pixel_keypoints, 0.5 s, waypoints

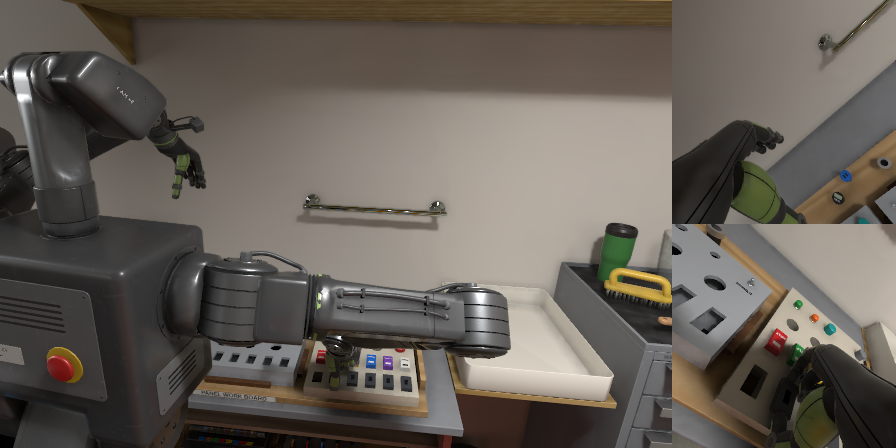R -1 358 957, -3 95 31, 10 -31 94, 23, tips 16 21 107, 17 73 107, 6 44 64, -10 40 58, -22 41 52. L -372 -89 1052, -3 95 31, -22 29 -93, 96, tips 15 12 123, 21 -106 124, 4 -106 125, -13 -107 122, -28 -104 102. Base. Camera 681, 3 -95 -31

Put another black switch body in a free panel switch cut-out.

R486632490484708497485696484t500505499i501493498m500501498r499502498l500501498 L350375499
